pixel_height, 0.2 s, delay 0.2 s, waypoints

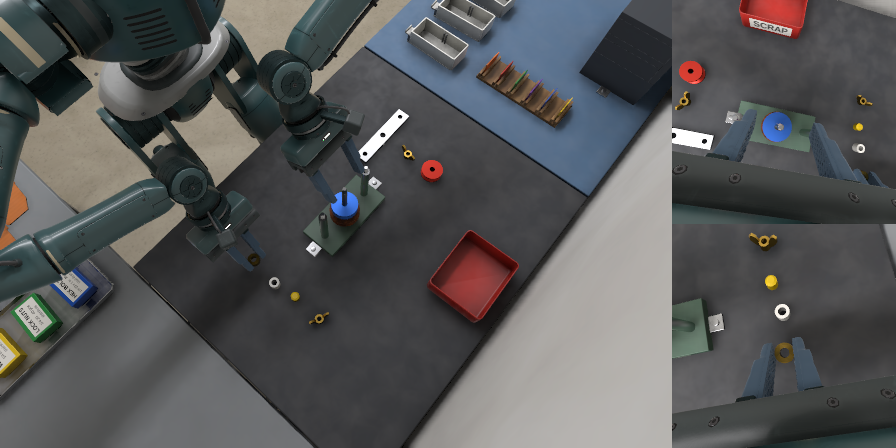R -166 817 244, 37 87 -32, -66 0 -75, 21. L -1 708 343, 38 86 -33, -65 -1 -76, 61. Base. Camera 864, -2 94 35, 100 2 0

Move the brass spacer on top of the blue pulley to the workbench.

R253259038500500500490 L342187126500501500500 B500500500
